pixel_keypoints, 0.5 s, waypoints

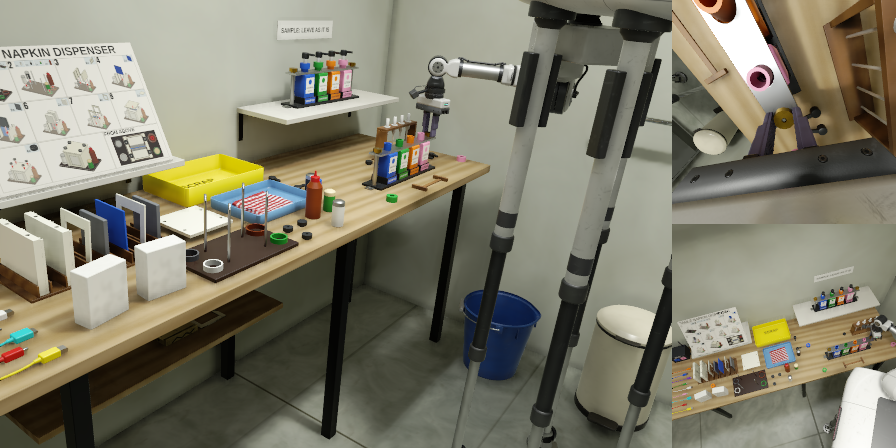R 322 -317 2061, -8 92 37, -64 -33 69, 25. Base. Camera 581, 8 -92 -38

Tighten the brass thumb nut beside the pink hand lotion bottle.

R596310500592363503591361497 B500500500
